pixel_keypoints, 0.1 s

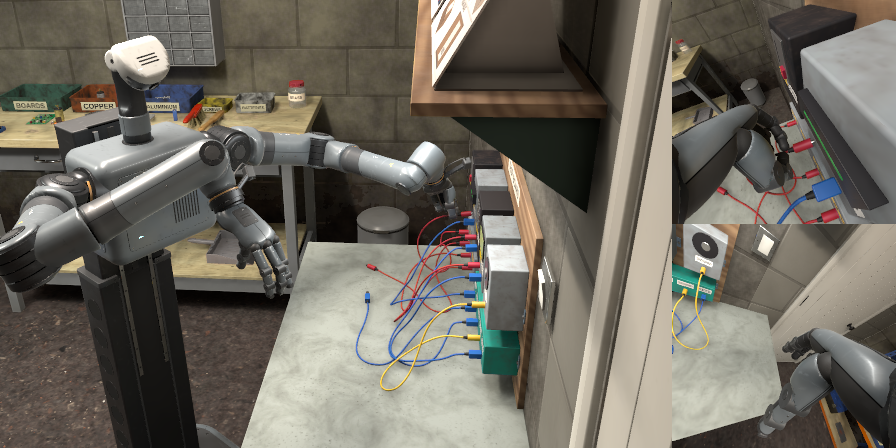R -137 91 1303, 3 89 45, 73 29 -62, 96, tips 17 -13 122, 29 106 123, 6 107 125, -18 107 121. L 311 -18 1838, 36 90 26, -6 31 -95, 0, tips 17 -37 108, 24 -53 110, 6 -44 75, -13 -40 66. Base. Camera 1002, -3 -89 -45

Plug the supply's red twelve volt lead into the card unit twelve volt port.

R421485500 L602426500t500495499i500500499m500500500r500500500 B500500500
